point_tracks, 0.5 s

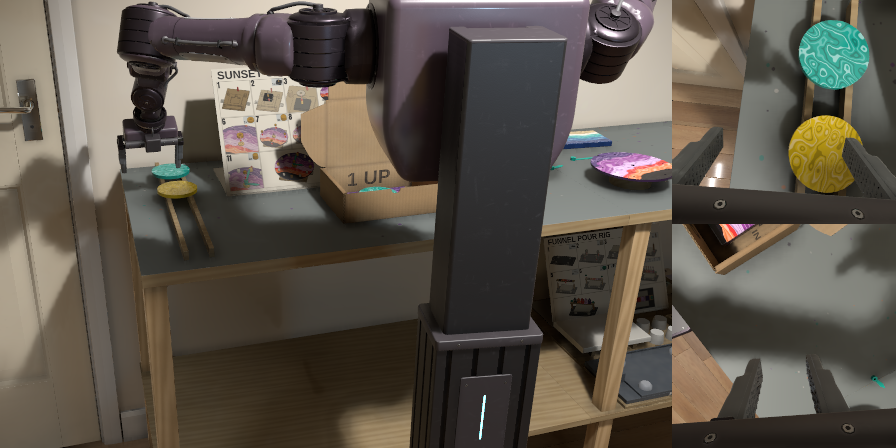R 352 -285 1740, -3 87 50, 11 -49 86, 39. L -416 -134 1770, -16 66 73, 94 -12 31, 108. Base. Camera 695, 2 -91 -41
0: (501.7, 40.5, 1.680)
1: (495.2, 98.7, 1.714)
2: (493.6, 89.2, 1.765)
10: (149.2, 122.7, 1.683)
11: (178.7, 160.5, 1.790)
12: (120.7, 165.9, 1.751)
base: (0.000, 0.000, 0.000)

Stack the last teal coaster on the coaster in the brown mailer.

0: (500.8, 40.5, 1.680)
1: (494.5, 98.7, 1.714)
2: (492.9, 89.2, 1.766)
10: (148.5, 123.3, 1.683)
11: (178.1, 161.0, 1.791)
12: (120.2, 166.5, 1.751)
base: (-0.006, 0.086, -0.186)
